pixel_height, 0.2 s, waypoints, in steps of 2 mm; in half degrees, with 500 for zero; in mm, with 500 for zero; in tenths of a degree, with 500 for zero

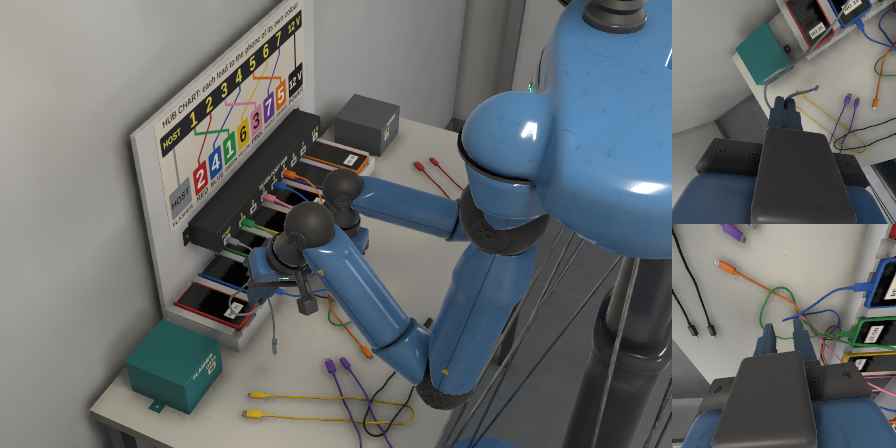R 19 1214 1220, 0 100 0, -95 0 33, 27. L -125 1052 1010, -41 88 22, 88 32 36, 3. Base. Camera 2106, 1 66 75, 100 -1 0

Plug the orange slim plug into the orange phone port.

R350295438500464500500 L256294527500500500502
